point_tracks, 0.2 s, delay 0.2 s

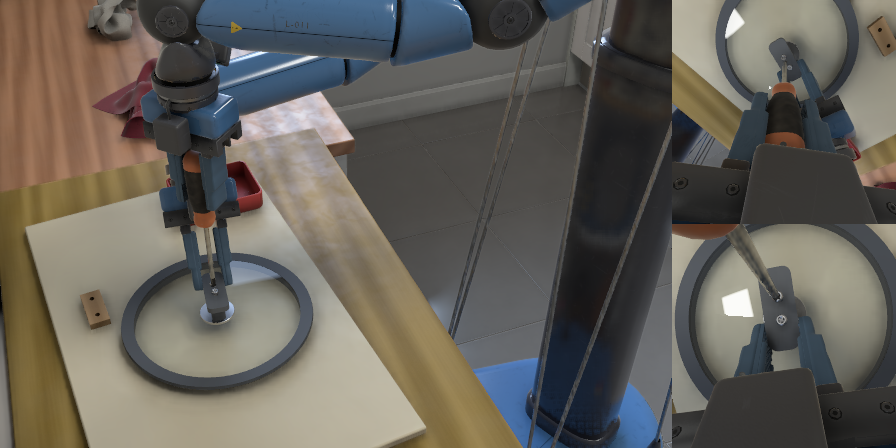R -159 69 1103, 16 99 6, -97 17 -19, 26. L -153 -37 980, 1 79 61, -89 -26 36, 29. Base. Camera 801, -1 -78 -62
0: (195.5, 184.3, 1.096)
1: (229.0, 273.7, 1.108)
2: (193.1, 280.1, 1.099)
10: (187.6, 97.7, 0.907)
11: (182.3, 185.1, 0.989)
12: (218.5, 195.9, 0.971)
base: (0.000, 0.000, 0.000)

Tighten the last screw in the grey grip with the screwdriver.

0: (195.4, 184.5, 1.097)
1: (218.8, 275.8, 1.105)
2: (203.2, 278.5, 1.102)
10: (187.2, 99.2, 0.904)
11: (183.2, 194.4, 0.975)
12: (218.0, 189.5, 0.981)
